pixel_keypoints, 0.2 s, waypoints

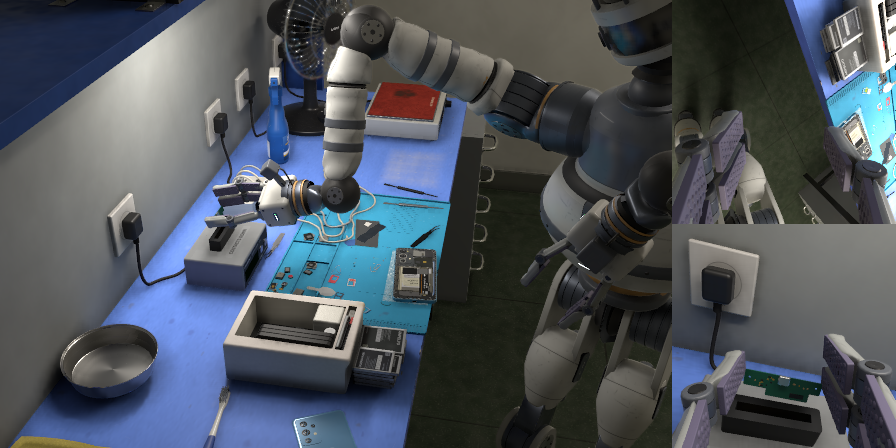R -209 -28 1360, -94 11 32, 16 -68 71, 57. L 290 93 1004, -37 61 70, -70 -68 22, 60. Camera 1576, -1 -85 -52

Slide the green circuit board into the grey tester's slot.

R445464500379494503389457498 L770523500
